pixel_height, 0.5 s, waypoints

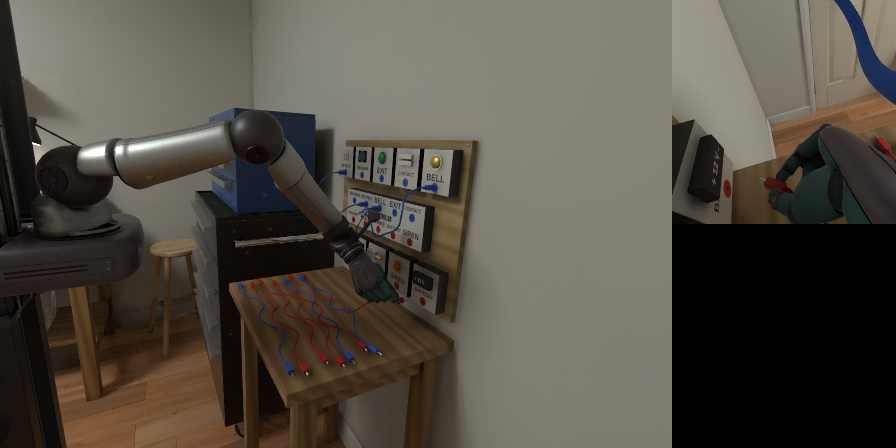R 160 360 767, 71 70 9, -1 14 -99, 1, tips 16 36 124, 16 59 125, 7 45 63, -10 43 56, -22 42 51. Base. Camera 456, 1 23 97, 100 -4 0

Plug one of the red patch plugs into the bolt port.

R367272119509451503499t501509497i501492498m500500500r500500500l501499501 B500500500
